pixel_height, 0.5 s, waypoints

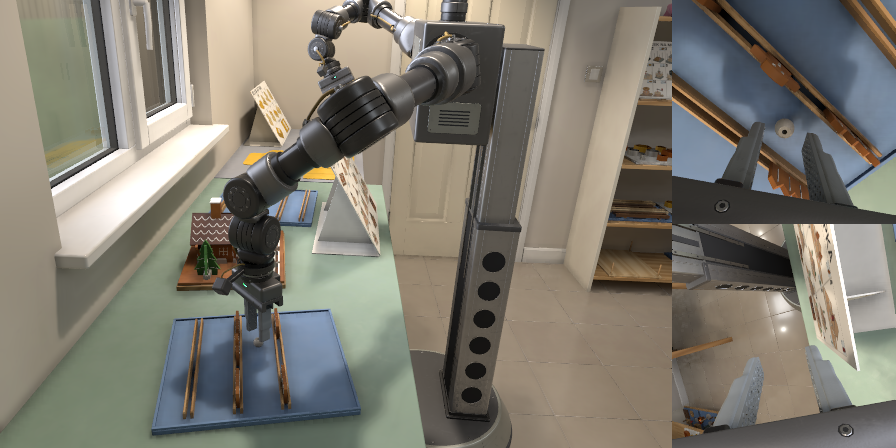R 54 294 1699, 46 84 -28, -87 49 4, 40. L -134 586 865, 0 100 0, -64 0 77, 36. Base. Camera 636, 1 38 92, 100 -3 0

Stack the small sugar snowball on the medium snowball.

R349108341 L257338026500499501500
